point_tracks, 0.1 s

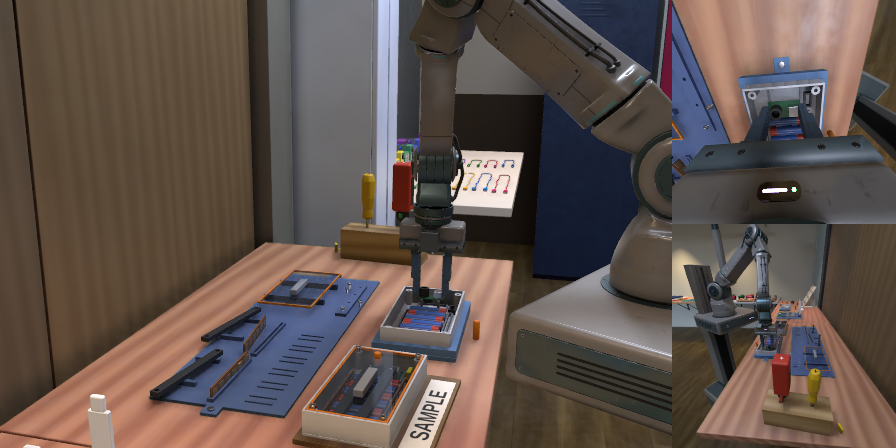R 171 113 1289, 0 97 25, 96 6 -26, 40. Base. Camera 470, 0 -97 -24
0: (431.9, 221.2, 1.259)
1: (413.3, 284.4, 1.297)
2: (446.6, 287.3, 1.281)
base: (0.000, 0.000, 0.000)

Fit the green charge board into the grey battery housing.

0: (431.6, 231.8, 1.263)
1: (416.4, 295.1, 1.298)
2: (444.0, 297.4, 1.285)
